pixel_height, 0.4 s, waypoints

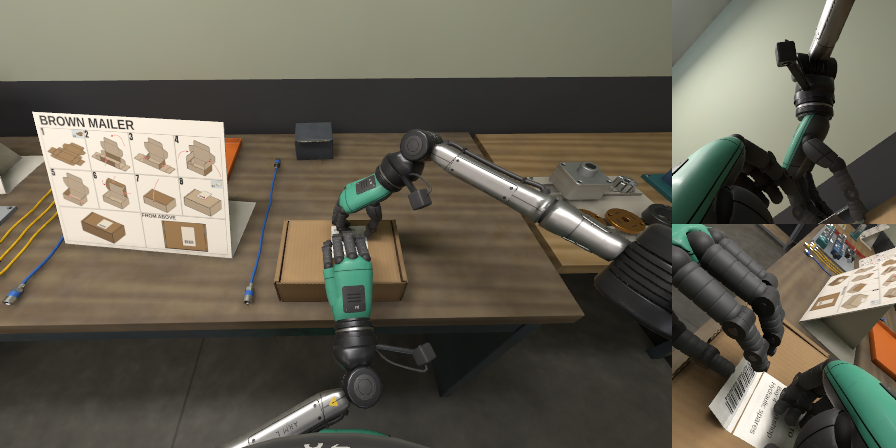R 46 459 395, 4 100 -1, -100 4 0, 26, tips 15 26 124, 21 69 126, 4 66 125, -13 68 121, -27 70 109. L 30 421 323, -8 35 93, 2 94 -35, 32, tips 15 -16 125, 21 -63 125, 3 -64 125, -13 -65 121, -28 -67 110. Base. Head 0 46. Camera 551, 0 74 67, 100 0 0

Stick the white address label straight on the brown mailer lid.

R358234082500501499505t500500500i500507501m499506502l500500500 L350253158500500500485t500486499i500499500m501499501r500500500l500499500 E503500
